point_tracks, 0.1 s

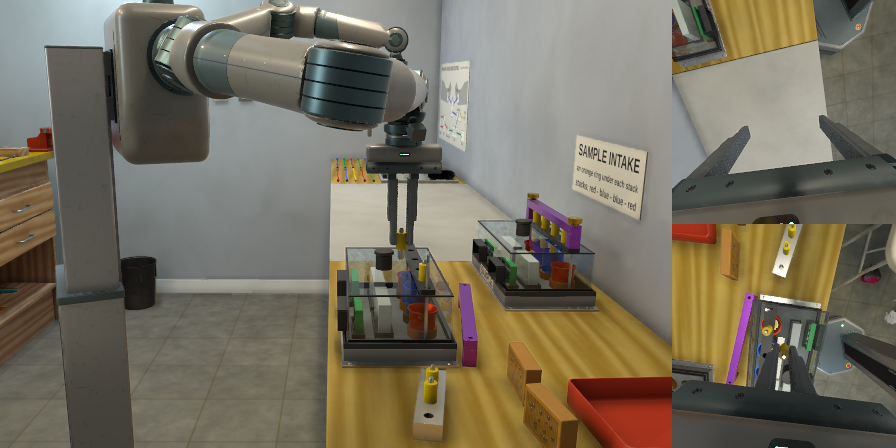R 117 24 1158, 0 98 22, -100 0 0, 17. L 168 -266 1877, 0 97 22, -100 -2 6, 128. Base. Camera 483, 0 -98 -22
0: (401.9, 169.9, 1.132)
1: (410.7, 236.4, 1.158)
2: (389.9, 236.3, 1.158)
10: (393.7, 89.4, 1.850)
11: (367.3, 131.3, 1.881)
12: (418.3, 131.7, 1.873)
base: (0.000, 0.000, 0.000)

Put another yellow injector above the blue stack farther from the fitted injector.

0: (410.3, 166.6, 1.214)
1: (414.0, 228.6, 1.241)
2: (403.4, 228.6, 1.241)
10: (393.6, 89.4, 1.851)
11: (367.2, 131.3, 1.882)
12: (418.3, 131.7, 1.873)
